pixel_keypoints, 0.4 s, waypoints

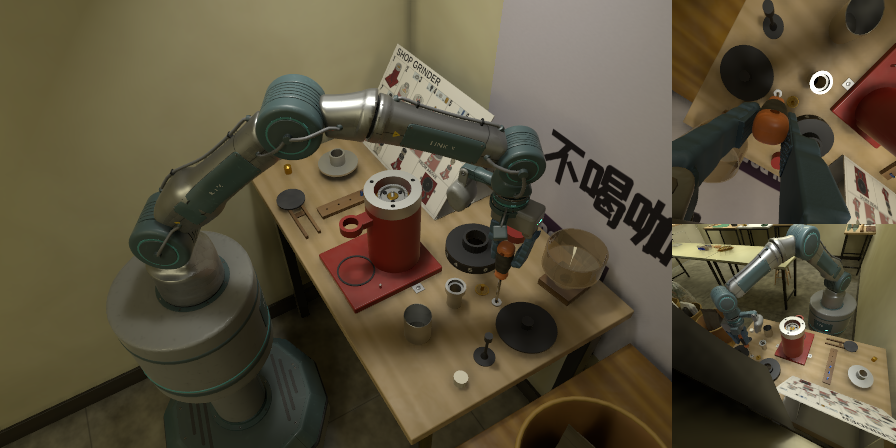R 328 54 1025, 11 67 73, -75 -43 51, 31. Base. Camera 980, -10 -68 -73

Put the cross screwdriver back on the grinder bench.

R613547432618616439599598436 B500500500
